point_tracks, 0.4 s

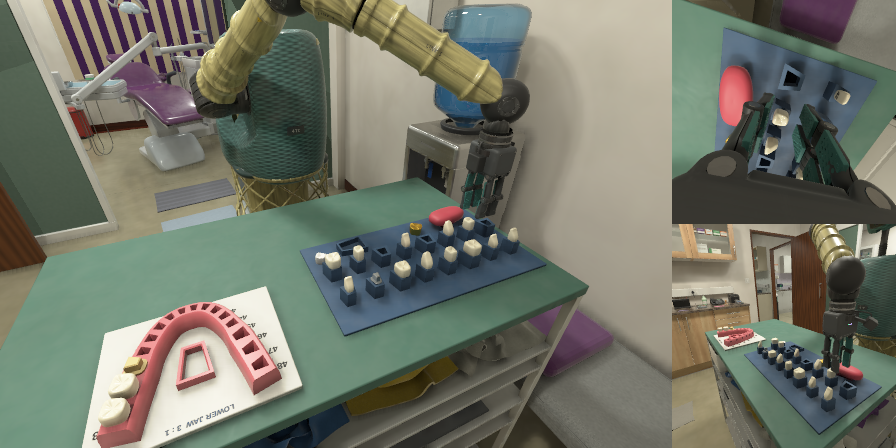R 334 -45 769, 1 85 53, 38 49 -78, 37. Base. Camera 478, -2 -84 -54
0: (489.8, 154.9, 0.705)
1: (469.0, 198.6, 0.791)
2: (486.5, 209.3, 0.747)
base: (0.000, 0.000, 0.000)

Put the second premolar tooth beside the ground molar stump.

0: (489.1, 158.1, 0.708)
1: (468.6, 201.2, 0.794)
2: (485.9, 212.1, 0.750)
